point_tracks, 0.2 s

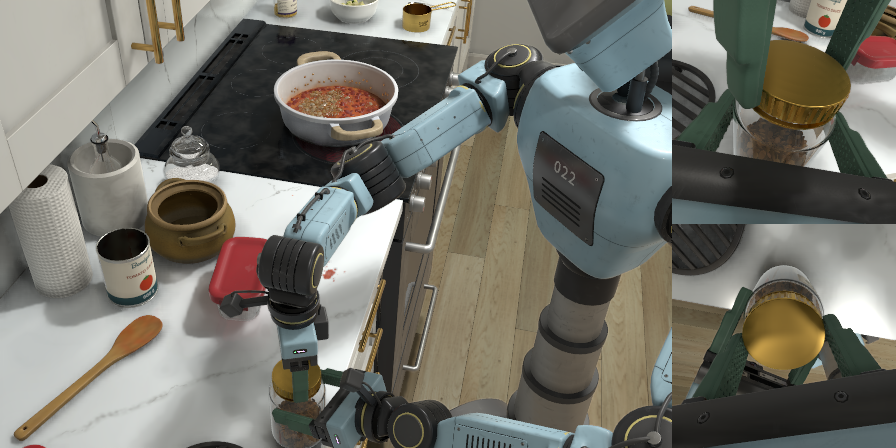R -57 215 1127, 0 78 63, -17 -62 77, 70. L -55 255 1157, -81 -8 58, 53 -53 66, 82. Camera 1007, 0 -78 -63
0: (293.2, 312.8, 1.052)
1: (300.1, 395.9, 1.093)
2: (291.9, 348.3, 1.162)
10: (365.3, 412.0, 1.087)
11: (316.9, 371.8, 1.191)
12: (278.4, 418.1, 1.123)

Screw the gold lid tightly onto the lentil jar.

0: (292.5, 315.3, 1.056)
1: (285.9, 394.8, 1.100)
2: (304.2, 353.6, 1.161)
10: (365.0, 411.9, 1.087)
11: (315.1, 373.7, 1.188)
12: (280.2, 415.3, 1.127)
